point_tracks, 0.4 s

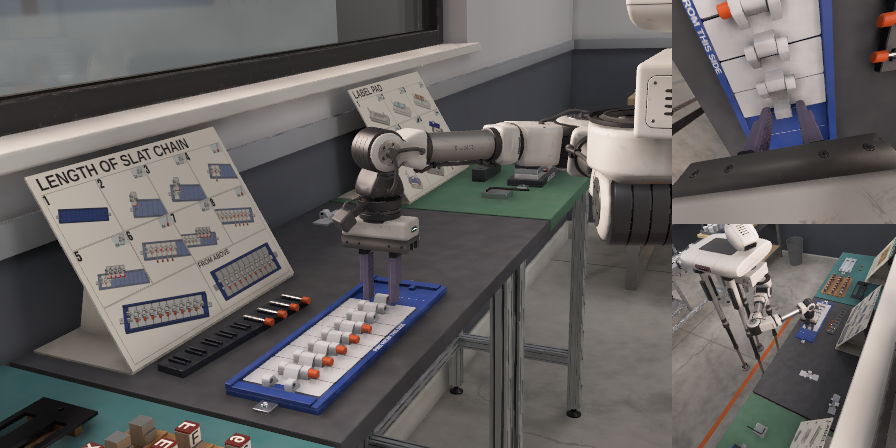R 71 107 1236, 3 97 23, -88 -8 47, 32. Base. Camera 477, -5 -96 -28
0: (378.9, 216.5, 1.208)
1: (395.6, 293.4, 1.224)
2: (365.2, 289.2, 1.248)
base: (0.000, 0.000, 0.000)

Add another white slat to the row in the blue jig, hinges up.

0: (376.1, 186.2, 1.191)
1: (400.8, 265.2, 1.203)
2: (355.1, 259.8, 1.238)
